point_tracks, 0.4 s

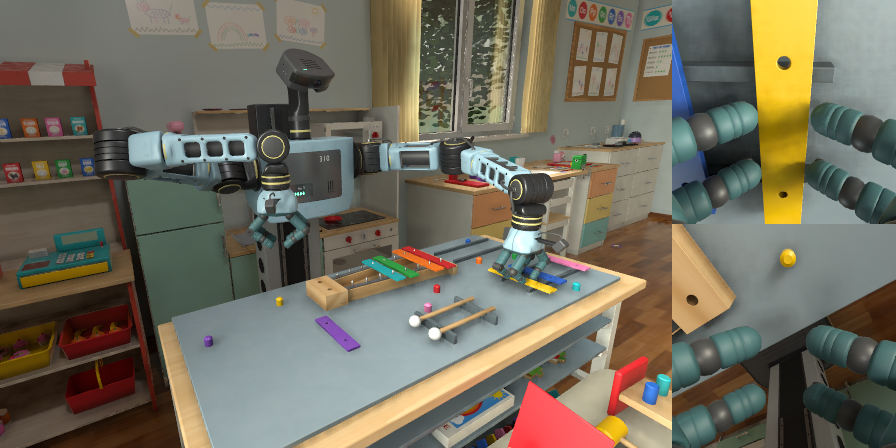R -121 54 798, 2 96 28, -100 2 0, 21, tips 19 -18 109, 19 19 109, -19 19 109, -19 -18 109. L 428 136 846, 3 96 27, -86 17 -48, 25, tips 19 20 109, 19 -20 109, -19 -20 109, -19 20 109. Base. Camera 390, -4 -96 -27
0: (276.0, 193.7, 0.764)
1: (289.0, 247.2, 0.798)
2: (270.5, 247.6, 0.798)
3: (0.019, -0.018, 0.109)
4: (0.019, 0.019, 0.109)
5: (-0.019, 0.019, 0.109)
6: (-0.019, -0.018, 0.109)
10: (524.1, 232.2, 0.813)
11: (512.6, 283.7, 0.836)
12: (524.4, 279.0, 0.857)
13: (0.019, 0.020, 0.109)
14: (0.019, -0.020, 0.109)
15: (-0.019, -0.020, 0.109)
16: (-0.019, 0.020, 0.109)
base: (0.000, 0.000, 0.000)

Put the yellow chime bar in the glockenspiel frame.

0: (277.9, 193.7, 0.758)
1: (291.8, 247.5, 0.792)
2: (271.3, 248.3, 0.790)
3: (0.019, -0.020, 0.109)
4: (0.019, 0.021, 0.109)
5: (-0.019, 0.021, 0.109)
6: (-0.019, -0.020, 0.109)
10: (524.1, 232.2, 0.813)
11: (513.7, 283.3, 0.837)
12: (523.2, 279.6, 0.854)
13: (0.019, 0.015, 0.109)
14: (0.019, -0.015, 0.109)
15: (-0.019, -0.015, 0.109)
16: (-0.019, 0.015, 0.109)
